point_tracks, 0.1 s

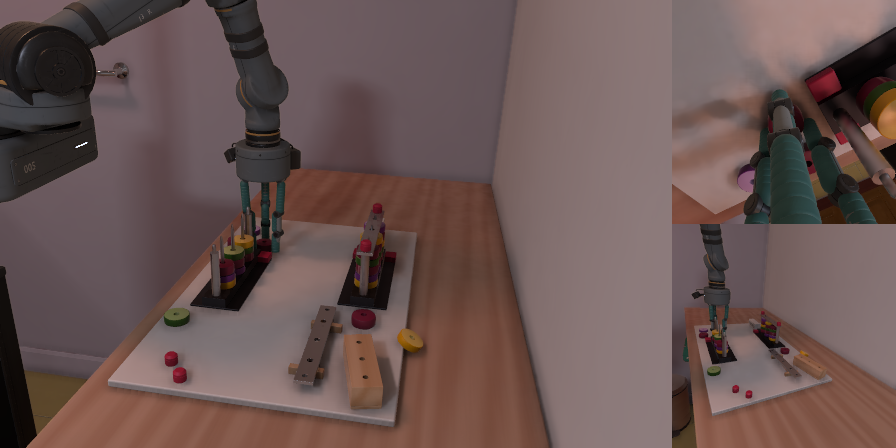R -139 36 1160, -3 92 38, 3 38 -92, 34. Base. Camera 504, 3 -93 -38
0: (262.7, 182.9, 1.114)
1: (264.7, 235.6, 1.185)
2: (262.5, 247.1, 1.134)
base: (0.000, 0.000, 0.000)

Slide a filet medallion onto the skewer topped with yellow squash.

0: (262.5, 168.6, 1.103)
1: (264.4, 223.3, 1.171)
2: (262.5, 233.0, 1.127)
